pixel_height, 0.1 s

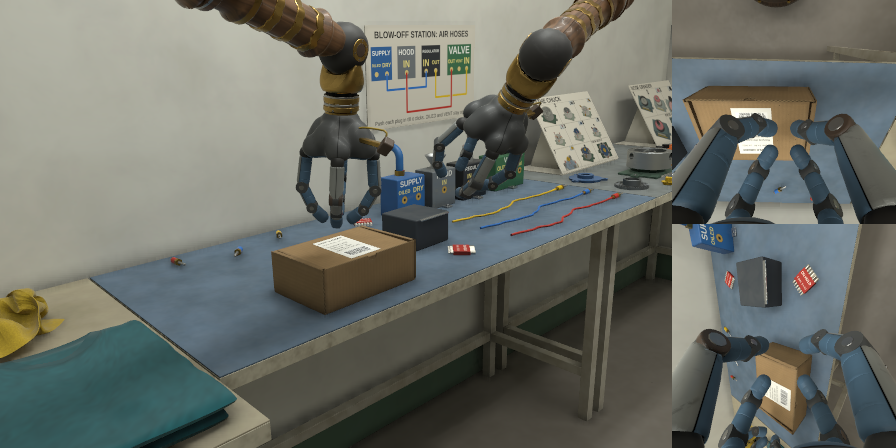R 237 232 1126, -36 79 49, -17 46 -87, 60, tips 0 -40 179, 39 0 179, 0 40 179, -39 0 179. L -9 264 1008, -7 99 10, -7 9 -99, 30, tips 0 25 179, 25 0 179, 0 -25 179, -25 0 179. Base. Camera 436, -1 27 96, 100 4 0

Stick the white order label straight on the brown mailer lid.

R461176204500500500501i499500500m500499500r500500500 L326215181506500505501t500500501i500500500m500500500r500500500 B500500500
